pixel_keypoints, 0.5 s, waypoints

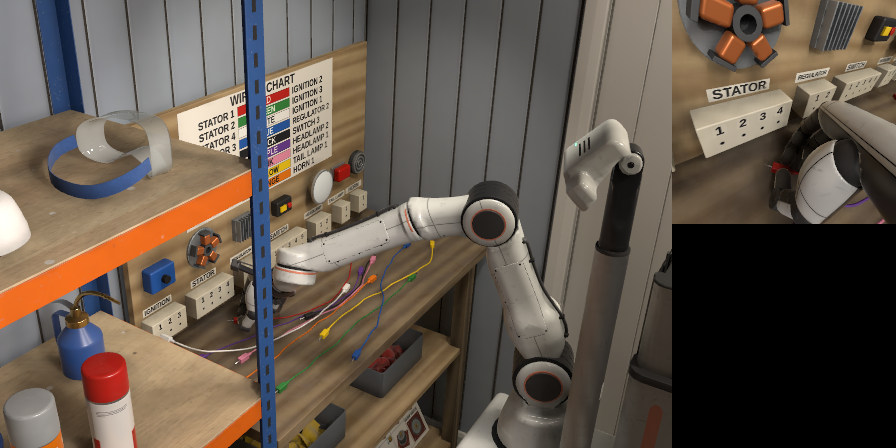R -220 229 1802, -43 82 38, -7 -45 89, 0, tips 25 53 153, 26 81 156, 9 61 97, -14 57 87, -30 57 78. Base. Camera 1011, 1 -89 -45

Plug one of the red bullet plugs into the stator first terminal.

R431579484411644486411638486t502520490i503481489m500502494r500502494l499502495 B500500500
